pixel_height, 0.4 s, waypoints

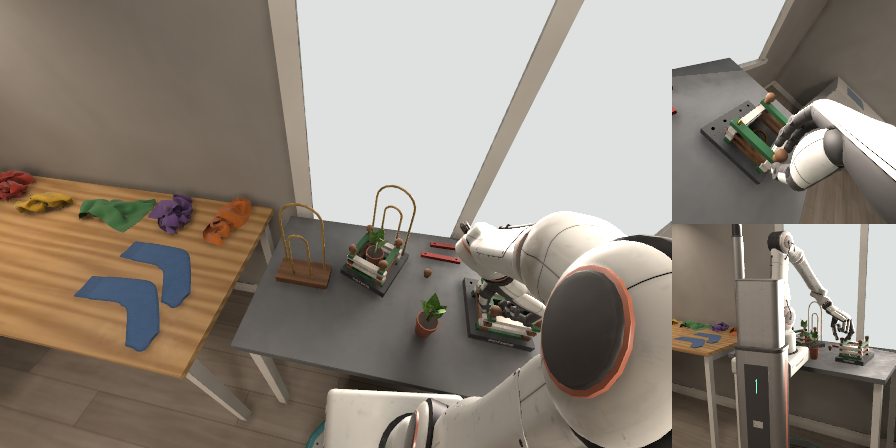R 421 649 343, 0 100 -1, 100 0 -5, 29, tips 21 41 176, 34 92 177, 9 92 178, -14 57 93, -30 55 85. Base. Camera 792, 0 70 71, 100 0 0

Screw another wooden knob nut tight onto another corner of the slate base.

R495307142500504500491t500507501i500495501m499499500r500500500l500500500 B500500500
